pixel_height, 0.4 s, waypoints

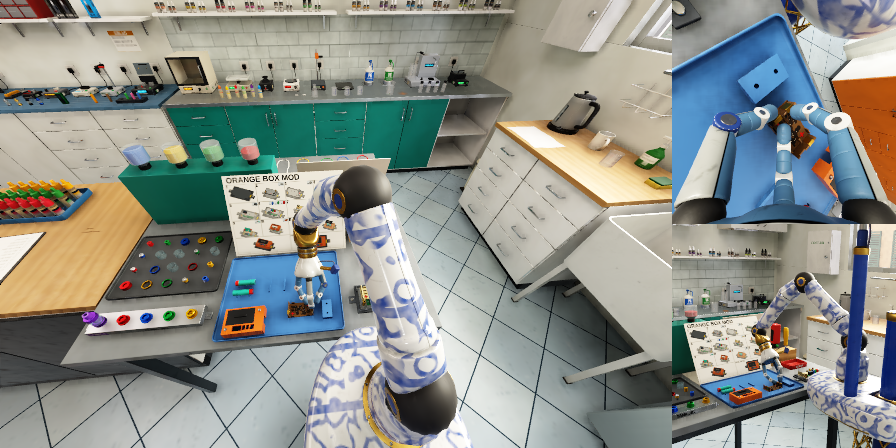R -76 681 303, 6 79 -61, -82 -31 -48, 18, tips 0 -17 147, 15 8 147, -14 8 147. Base. Camera 718, 0 73 68, 100 0 0

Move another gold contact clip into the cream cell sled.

R311301030500500500501t500500500i500500500m500501500 B500500500
